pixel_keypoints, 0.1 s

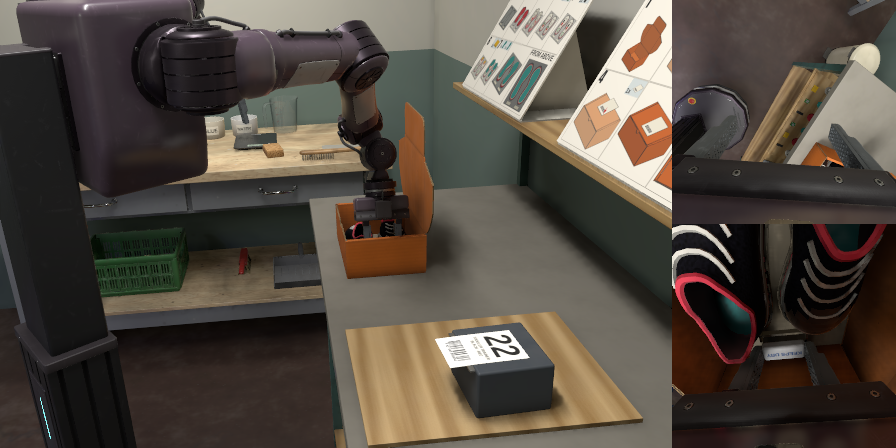R 101 63 1359, 7 100 7, 100 -7 6, 49. L -268 -228 1521, 19 86 47, 84 -39 38, 110. Base. Camera 1449, -5 -93 -37

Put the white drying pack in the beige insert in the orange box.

R543459501533545501561542500 B500500500
